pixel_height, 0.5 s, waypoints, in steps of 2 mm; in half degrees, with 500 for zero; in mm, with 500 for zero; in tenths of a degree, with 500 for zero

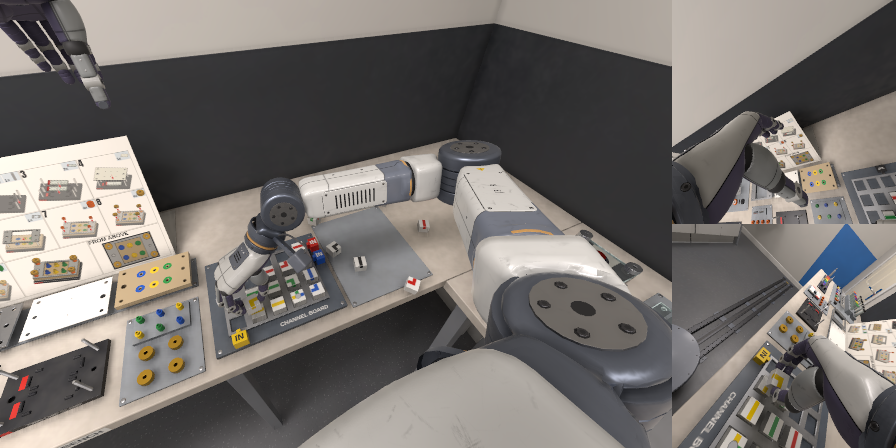R -169 495 271, 0 100 0, -86 0 -52, 24, tips 16 26 124, 24 65 125, 7 65 125, -10 42 58, -22 41 52. L -325 135 394, 0 100 0, 61 0 -79, 96, tips 15 12 123, 21 -106 124, 4 -106 125, -13 -107 122, -28 -104 102. Base. Camera 1429, 0 71 70, 100 0 0

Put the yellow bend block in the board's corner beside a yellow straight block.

R231312460501515500485t501507499i500496499m500496499r500500500l500500500 L094084647 B500500500
